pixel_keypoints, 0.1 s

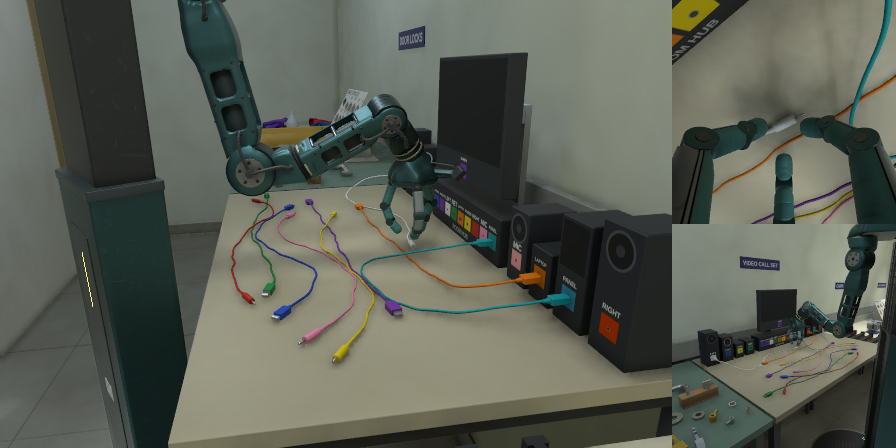R 154 8 1009, 3 95 31, -80 21 -56, 38, tips 0 -27 152, 23 14 153, -24 14 152. Base. Camera 1210, -3 -95 -30

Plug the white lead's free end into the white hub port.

R575426503584506505562516501t500500500i500501500m500500500 B500500500
